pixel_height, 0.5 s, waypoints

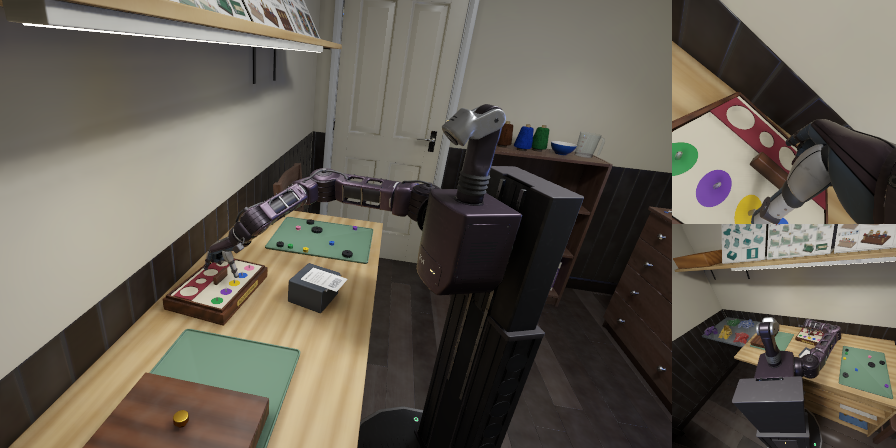R -283 594 946, -4 100 2, -96 -4 27, 59, tips 12 -10 103, 13 87 105, 5 37 64, -8 34 56, -18 33 50. Base. Camera 669, 3 41 91, 100 -8 0

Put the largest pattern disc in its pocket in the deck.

R223266079500500500482t500515501i500490500m500500498r500500500l500500500 B500500500
